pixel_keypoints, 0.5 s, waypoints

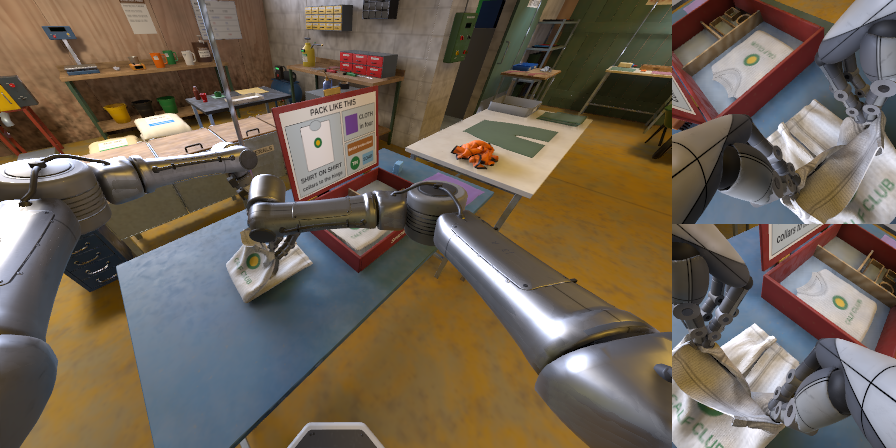R -185 80 671, -41 81 42, 55 -15 82, 0, tips 18 45 134, 25 52 135, 7 57 136, -11 52 131. L -272 8 749, -32 89 33, -81 -7 -59, 0, tips 18 -48 134, 26 -53 135, 7 -58 136, -11 -52 131. Base. Head 0 42. Camera 648, 0 -74 -67

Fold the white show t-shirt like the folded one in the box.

R455493526440541522444539522t505539478i494480490m499486493r500501500 L431456523419504520425505520t505463478i492522489m498515493r500499500 B500500500
